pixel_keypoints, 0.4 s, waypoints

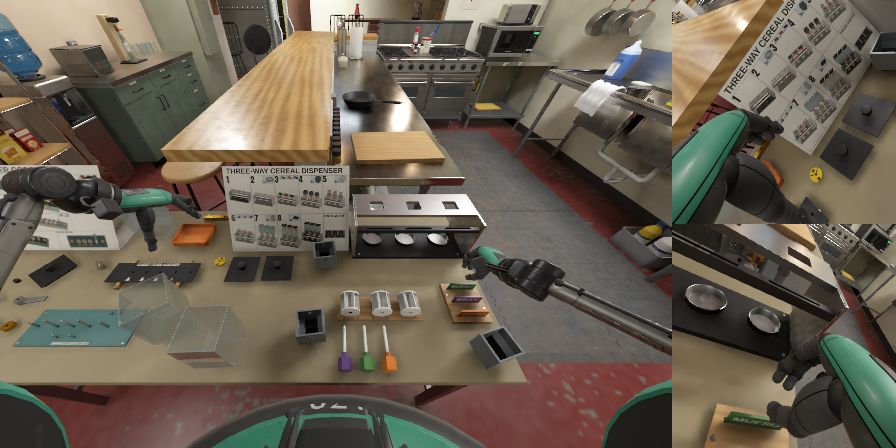R 390 139 658, -11 58 81, 27 -77 59, 20, tips 15 30 124, 24 64 125, 6 64 125, -10 40 66, -21 39 60. L -386 13 537, -1 69 72, -43 65 -63, 96, tips 15 12 123, 21 -106 124, 4 -106 125, -13 -107 122, -28 -104 102. Base. Head 0 45. Camera 1458, 0 -70 -71

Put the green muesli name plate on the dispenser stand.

R658539502638586483632568490t500500500i500500500m500501500r500500500l501500500 L309446500 B500500500 E500500
